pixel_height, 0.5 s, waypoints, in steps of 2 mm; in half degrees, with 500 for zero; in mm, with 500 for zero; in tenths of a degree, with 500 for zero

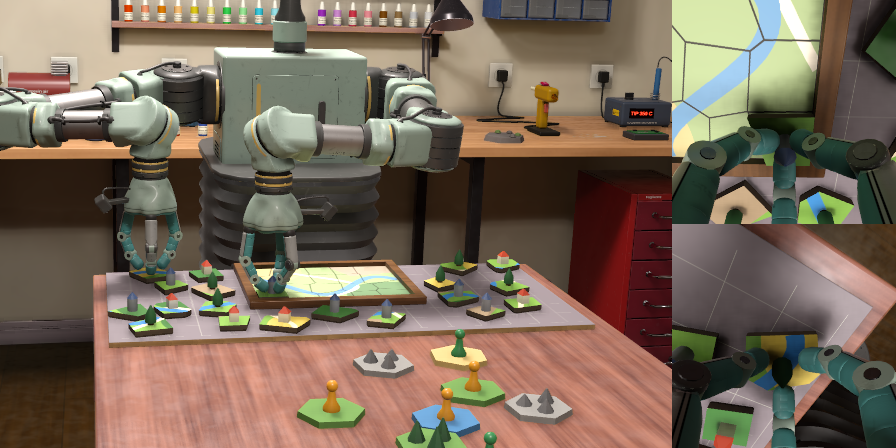R -298 512 1834, 0 100 3, -19 -3 98, 27, tips 0 -22 147, 19 11 147, -19 11 147. L -84 508 1722, 1 100 -1, 69 -2 -73, 10, tips 0 14 146, 11 -6 146, -12 -6 146. Base. Camera 1299, 1 23 97, 100 -3 0

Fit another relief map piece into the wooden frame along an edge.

R149262392500500500482t500508500i492496499m508496499 L272282395500500500507t500504500i503498500m497498500 B500500500
